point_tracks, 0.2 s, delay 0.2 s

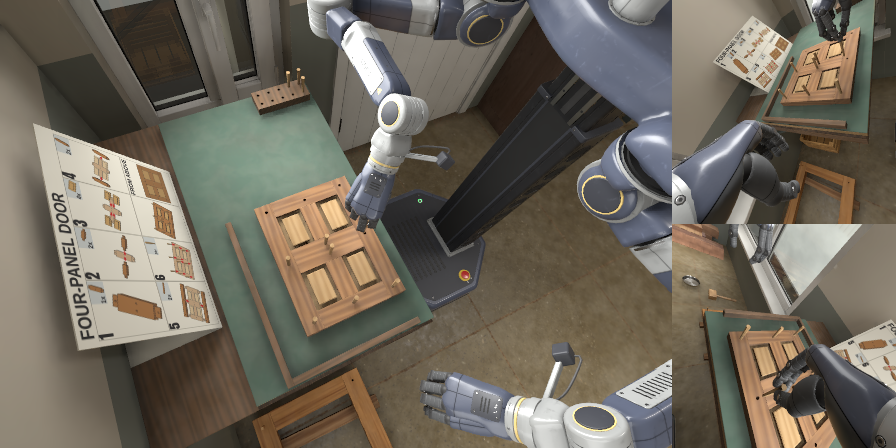R 70 -9 773, -9 39 92, -38 84 -39, 1, tips 15 38 124, 24 53 126, 7 55 125, -9 41 60, -21 38 55. L 200 294 637, -8 39 92, 94 34 -6, 45, tips 14 -17 125, 21 -78 126, 4 -77 126, -13 -78 122, -28 -80 109. Base. Camera 825, 8 -39 -92
0: (378.4, 192.7, 0.663)
1: (369.2, 214.6, 0.777)
2: (365.7, 222.8, 0.769)
3: (0.015, 0.038, 0.124)
4: (0.024, 0.053, 0.126)
5: (0.007, 0.055, 0.125)
6: (-0.009, 0.041, 0.060)
7: (-0.021, 0.038, 0.055)
10: (478.5, 391.8, 0.527)
11: (465.9, 395.8, 0.635)
12: (430.5, 382.3, 0.639)
13: (0.014, -0.017, 0.125)
14: (0.021, -0.078, 0.126)
15: (0.004, -0.077, 0.126)
16: (-0.013, -0.078, 0.122)
17: (-0.028, -0.080, 0.109)
base: (0.000, 0.000, 0.000)

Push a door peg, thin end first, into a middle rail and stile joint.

0: (380.1, 194.2, 0.674)
1: (370.7, 215.7, 0.788)
2: (367.4, 223.4, 0.780)
3: (0.014, 0.042, 0.123)
4: (0.024, 0.052, 0.125)
5: (0.006, 0.052, 0.124)
6: (-0.010, 0.041, 0.060)
7: (-0.021, 0.039, 0.055)
10: (478.5, 391.6, 0.527)
11: (465.8, 395.7, 0.635)
12: (430.7, 382.2, 0.639)
16: (-0.013, -0.079, 0.122)
17: (-0.028, -0.079, 0.109)
